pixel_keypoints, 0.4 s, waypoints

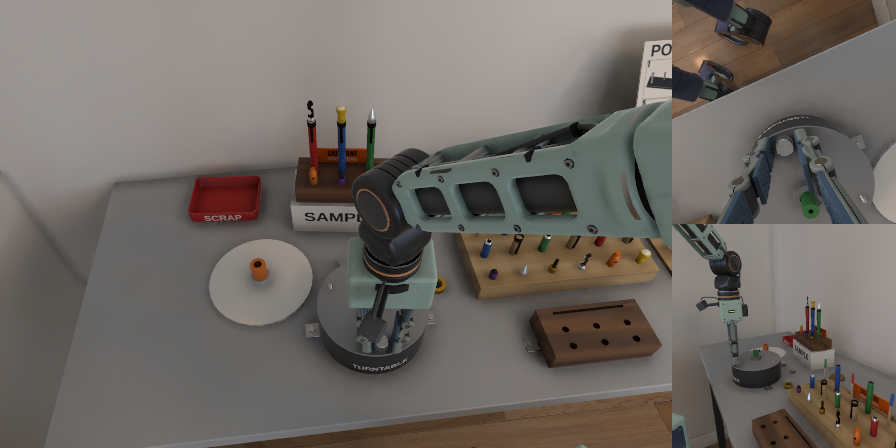R 63 155 664, 1 66 75, -100 -1 3, 27. Base. Camera 695, -2 -65 -76

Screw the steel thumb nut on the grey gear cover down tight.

R552595499558669501532667500
